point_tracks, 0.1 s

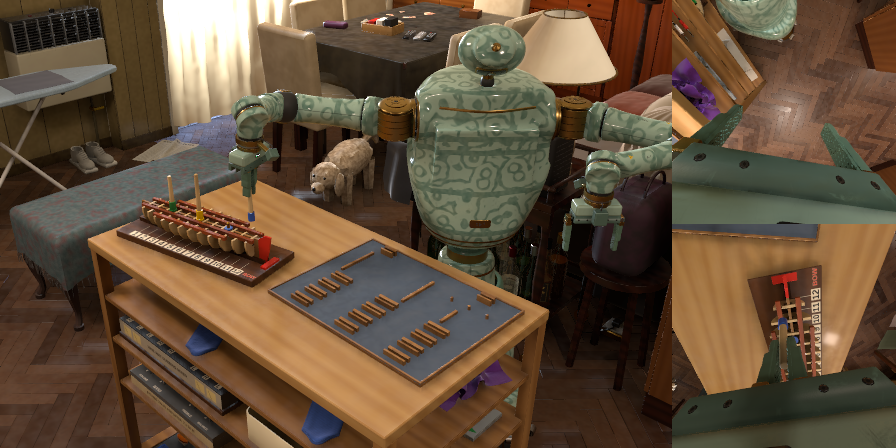R -222 -85 1892, -7 86 51, -51 41 -76, 10. L 638 53 1865, 1 88 47, 100 0 -1, 110. Base. Camera 1016, -1 -88 -47
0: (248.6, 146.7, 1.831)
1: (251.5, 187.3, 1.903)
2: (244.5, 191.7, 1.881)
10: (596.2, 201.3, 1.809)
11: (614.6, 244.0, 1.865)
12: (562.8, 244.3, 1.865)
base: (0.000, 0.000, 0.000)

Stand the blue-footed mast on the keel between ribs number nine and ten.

0: (231.8, 142.8, 1.842)
1: (234.1, 183.9, 1.912)
2: (229.1, 186.7, 1.897)
10: (596.2, 201.4, 1.809)
11: (614.6, 244.2, 1.865)
12: (562.8, 244.4, 1.866)
